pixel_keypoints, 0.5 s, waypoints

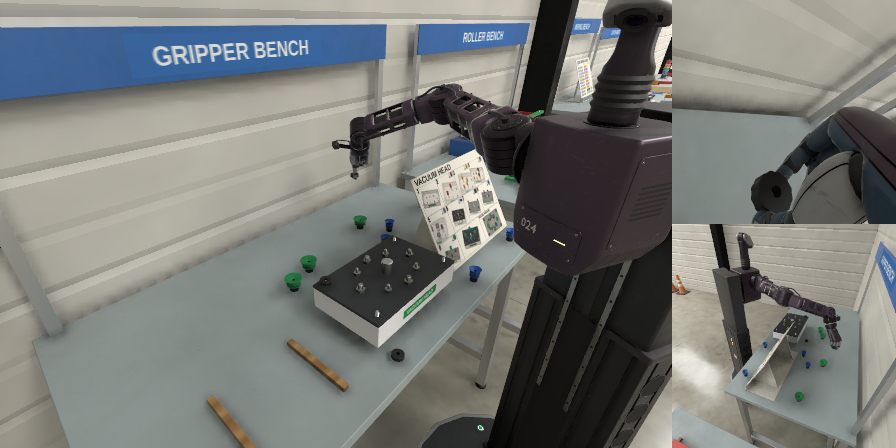R 67 -176 1251, 3 88 47, 1 -47 88, 16, tips 12 19 104, 12 57 105, 6 37 56, -9 35 50, -18 34 45. Base. Camera 635, -3 -88 -47

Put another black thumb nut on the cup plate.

R518374500518426505518422495t500505499i501494499m500500500r500500500l500500499 B562614470
